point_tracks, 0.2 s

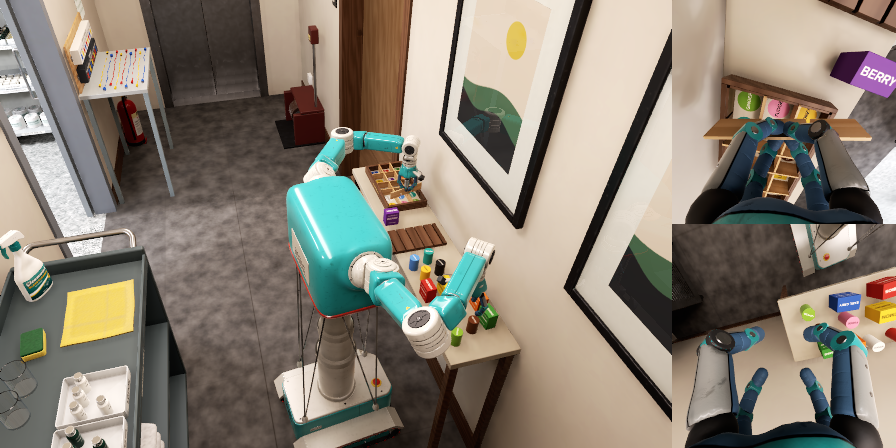R 385 240 1488, 1 77 64, 72 -46 53, 59, tips 0 -36 123, 36 0 123, 0 36 123, -36 0 123. L 309 -156 2207, 0 77 64, -25 62 -75, 2, tips 0 7 121, 8 0 123, 0 -8 122, -8 0 122. Base. Camera 2276, -1 -76 -65
0: (472.4, 276.1, 1.411)
1: (457.8, 311.9, 1.467)
2: (473.4, 297.3, 1.509)
3: (0.000, -0.036, 0.123)
4: (0.036, 0.000, 0.123)
5: (0.000, 0.036, 0.123)
6: (-0.036, 0.000, 0.123)
10: (408.2, 164.2, 2.131)
11: (405.2, 188.8, 2.199)
12: (406.0, 186.0, 2.216)
13: (0.000, 0.007, 0.121)
14: (0.008, 0.000, 0.123)
15: (0.000, -0.008, 0.122)
16: (-0.008, 0.000, 0.122)
base: (0.000, 0.000, 0.000)

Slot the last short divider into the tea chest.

0: (472.5, 276.1, 1.411)
1: (457.8, 312.0, 1.467)
2: (473.5, 297.3, 1.509)
3: (0.000, -0.036, 0.122)
4: (0.037, 0.000, 0.123)
5: (0.000, 0.037, 0.123)
6: (-0.037, 0.000, 0.123)
10: (405.3, 161.7, 2.170)
11: (401.9, 185.7, 2.240)
12: (403.6, 183.4, 2.253)
13: (0.000, -0.015, 0.102)
14: (-0.029, 0.000, 0.085)
15: (0.000, 0.027, 0.088)
16: (0.027, 0.000, 0.087)
